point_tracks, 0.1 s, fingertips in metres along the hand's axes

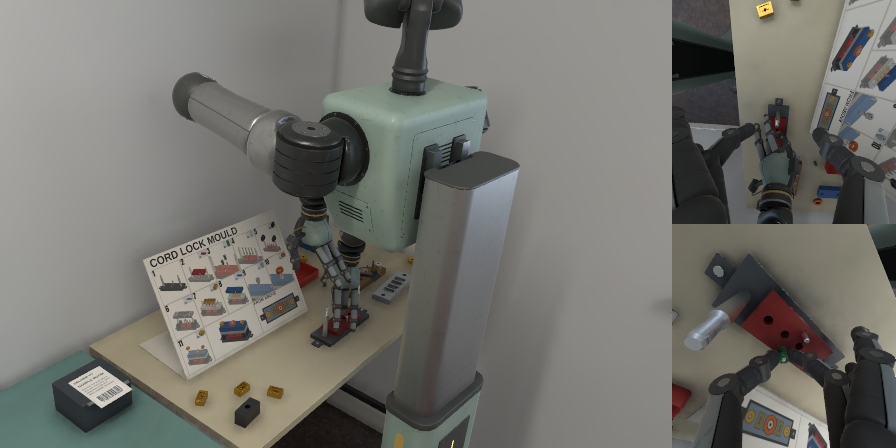R 3 235 1739, -19 92 34, 24 38 -89, 6, tips 0 -13 144, 23 81 144, 0 10 146, -23 81 144. L -62 112 1551, -7 89 44, -81 -31 50, 66, tips 0 43 145, 23 -102 129, 0 -41 147, -23 -98 133. Base. Camera 1018, 8 -90 -44
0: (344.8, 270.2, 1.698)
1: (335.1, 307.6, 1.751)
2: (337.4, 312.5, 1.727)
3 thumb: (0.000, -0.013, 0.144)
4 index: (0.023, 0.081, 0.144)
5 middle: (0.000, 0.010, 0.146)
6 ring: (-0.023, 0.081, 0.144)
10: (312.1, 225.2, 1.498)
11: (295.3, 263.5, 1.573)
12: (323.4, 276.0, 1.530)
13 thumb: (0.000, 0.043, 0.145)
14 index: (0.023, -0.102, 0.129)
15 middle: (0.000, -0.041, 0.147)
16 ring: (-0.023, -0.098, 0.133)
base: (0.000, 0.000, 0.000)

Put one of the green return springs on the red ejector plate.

0: (344.8, 270.3, 1.698)
1: (335.3, 308.3, 1.747)
2: (337.1, 312.0, 1.729)
4 index: (0.023, 0.082, 0.144)
6 ring: (-0.023, 0.082, 0.144)
10: (312.0, 225.2, 1.498)
11: (295.1, 263.4, 1.573)
12: (323.5, 276.1, 1.529)
13 thumb: (0.000, 0.044, 0.145)
16 ring: (-0.023, -0.102, 0.129)
